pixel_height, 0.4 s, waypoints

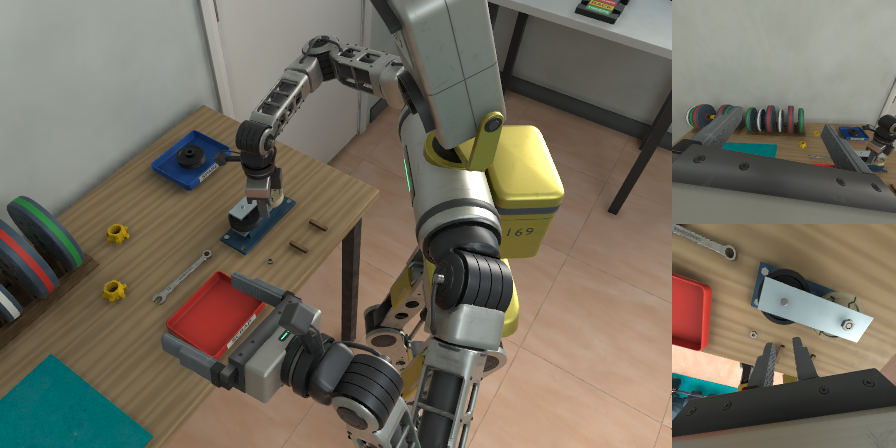R -164 956 830, 0 100 0, 4 0 100, 25. L -150 569 333, -87 7 50, 50 24 83, 110. Base. Camera 1069, 0 77 63, 100 0 0

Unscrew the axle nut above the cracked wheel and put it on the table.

R263186135500593499500 L208311500 B500500500
